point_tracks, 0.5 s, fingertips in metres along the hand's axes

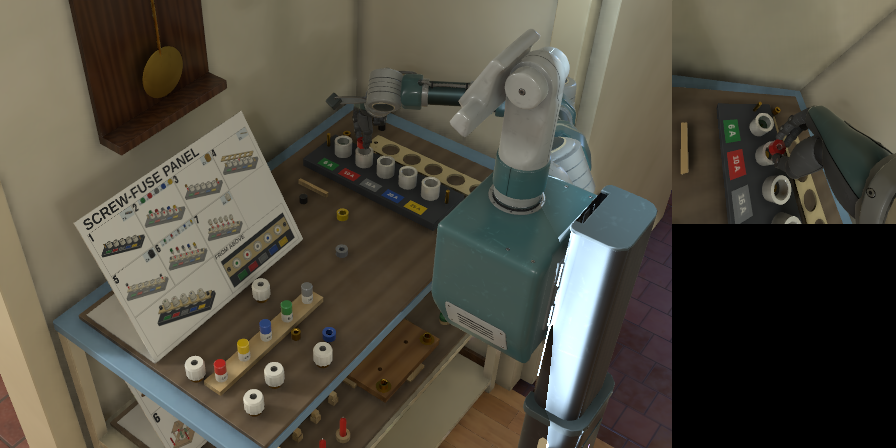R 63 -189 2006, 0 74 67, -19 -66 73, 18, tips 15 31 124, 24 65 125, 6 62 125, -10 43 56, -22 42 51. Base. Camera 1309, 0 -74 -67
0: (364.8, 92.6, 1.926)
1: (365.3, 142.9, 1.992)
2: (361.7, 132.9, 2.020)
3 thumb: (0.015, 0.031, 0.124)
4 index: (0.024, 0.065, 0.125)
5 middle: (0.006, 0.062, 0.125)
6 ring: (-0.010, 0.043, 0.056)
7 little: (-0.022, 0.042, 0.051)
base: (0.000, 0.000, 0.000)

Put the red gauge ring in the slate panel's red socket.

0: (366.1, 97.6, 1.929)
1: (365.9, 145.6, 2.001)
2: (363.7, 139.6, 2.018)
3 thumb: (0.018, 0.041, 0.121)
4 index: (0.022, 0.056, 0.123)
5 middle: (0.006, 0.060, 0.124)
6 ring: (-0.010, 0.042, 0.056)
